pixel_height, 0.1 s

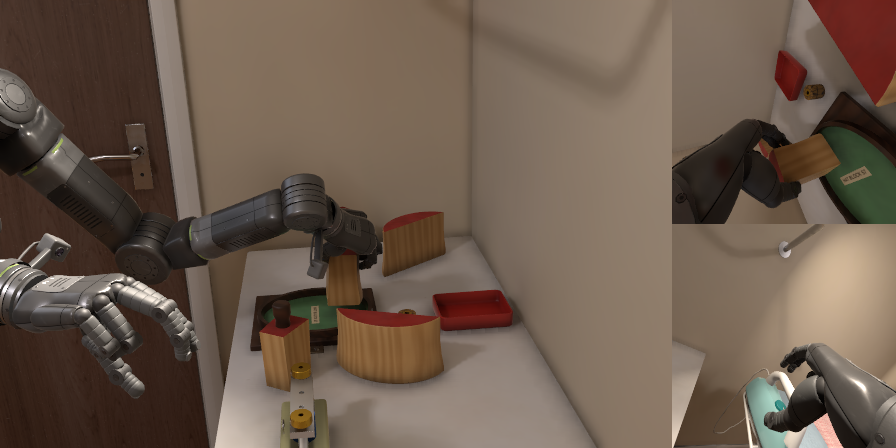R -195 373 639, 61 77 -21, 72 -64 -25, 70, tips 15 4 125, 23 89 126, 6 89 125, -10 40 66, -22 39 59. L -15 530 1240, -24 69 68, -97 -15 -19, 51, tips 16 -14 124, 24 -79 125, 6 -80 125, -10 -43 55, -22 -42 51. Base. Camera 653, -2 35 94, 100 6 0

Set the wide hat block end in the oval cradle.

R156364280500500500501t500500500i500500500m500500500r500500500l500500500 L343259124500500500485t503458486i498524494m500523493r500501500l501501501
